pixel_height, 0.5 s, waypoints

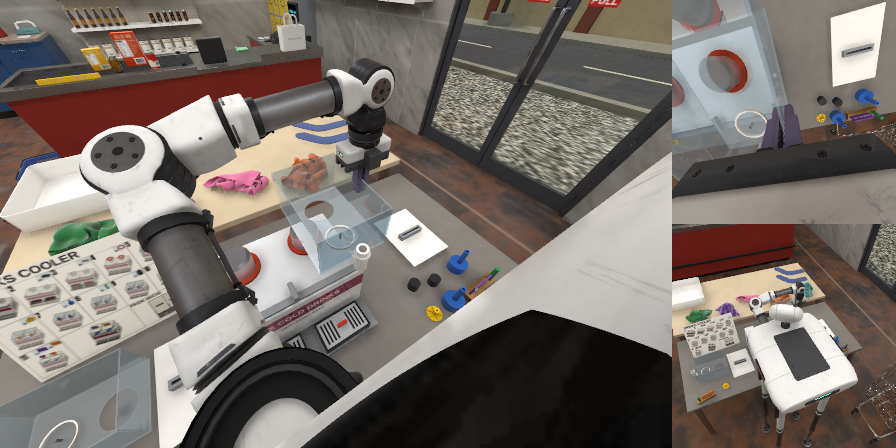R 58 350 439, 0 100 2, 86 -1 50, 4. Base. Camera 742, 0 75 67, 100 0 0

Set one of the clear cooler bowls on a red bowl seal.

R341201367498500502496
